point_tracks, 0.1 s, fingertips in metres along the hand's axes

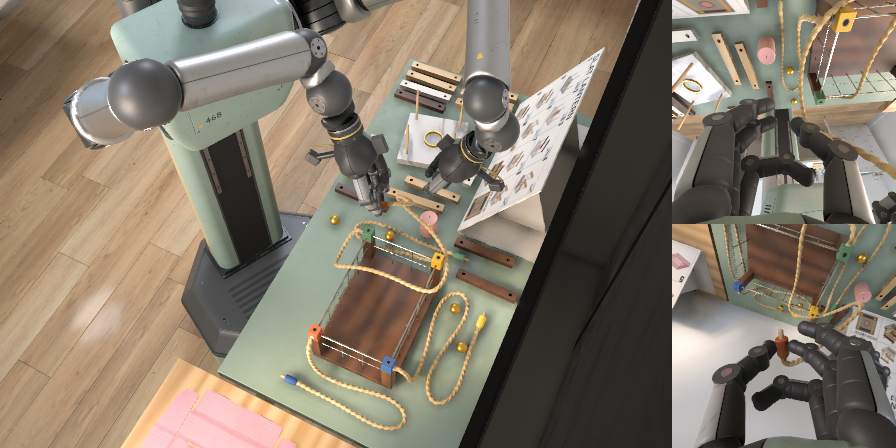R 76 -43 1320, 37 75 55, 20 -64 74, 12, tips 0 -17 147, 23 24 147, 0 12 147, -23 -21 97. L 197 -84 1455, -36 34 87, -56 67 -49, 15, tips 0 16 145, 23 -19 146, 0 -16 147, -23 22 98. Base. Camera 1442, -6 -52 -85
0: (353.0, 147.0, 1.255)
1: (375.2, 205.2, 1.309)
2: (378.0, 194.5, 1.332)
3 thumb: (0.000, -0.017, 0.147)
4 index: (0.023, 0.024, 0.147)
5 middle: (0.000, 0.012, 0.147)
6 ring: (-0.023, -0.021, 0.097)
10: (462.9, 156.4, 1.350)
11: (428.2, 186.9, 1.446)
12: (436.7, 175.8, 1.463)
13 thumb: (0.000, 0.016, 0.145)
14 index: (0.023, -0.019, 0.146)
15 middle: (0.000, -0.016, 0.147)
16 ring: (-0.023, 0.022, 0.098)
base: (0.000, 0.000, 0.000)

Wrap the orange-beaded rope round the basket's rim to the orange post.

0: (350.6, 130.0, 1.207)
1: (377.9, 191.1, 1.253)
2: (378.3, 185.5, 1.270)
3 thumb: (0.000, -0.014, 0.146)
4 index: (0.023, 0.025, 0.147)
5 middle: (0.000, 0.005, 0.144)
6 ring: (-0.023, -0.021, 0.098)
10: (465.9, 151.7, 1.363)
11: (430.6, 183.0, 1.457)
12: (439.0, 172.2, 1.475)
15 middle: (0.000, -0.016, 0.146)
